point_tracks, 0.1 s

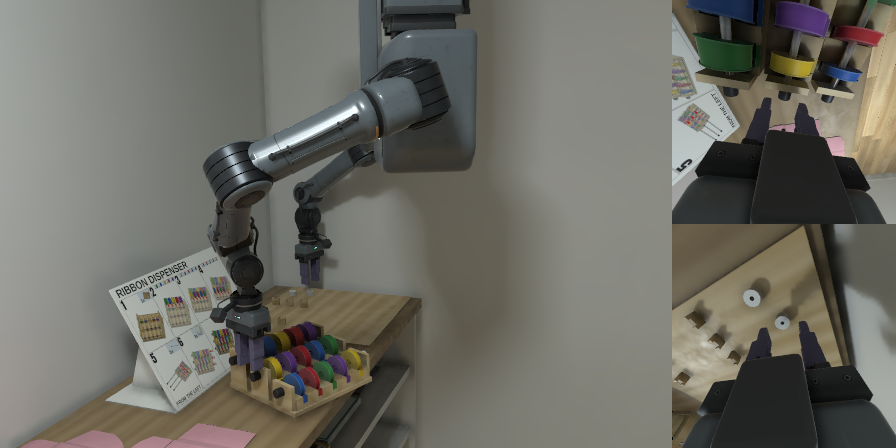R -85 181 2216, 3 98 19, 59 -17 79, 42. L -185 297 1446, 3 98 20, 71 12 -69, 36. Base. Camera 677, -3 -98 -20
0: (308.0, 242.4, 2.193)
1: (303.5, 280.1, 2.191)
2: (315.1, 275.7, 2.240)
10: (246.1, 307.4, 1.423)
11: (257.4, 363.9, 1.427)
12: (241.2, 357.2, 1.466)
base: (0.000, 0.000, 0.000)

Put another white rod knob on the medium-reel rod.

0: (308.0, 244.2, 2.193)
1: (303.5, 281.8, 2.192)
2: (315.2, 277.4, 2.240)
10: (246.1, 307.4, 1.423)
11: (257.4, 363.9, 1.427)
12: (241.3, 357.2, 1.466)
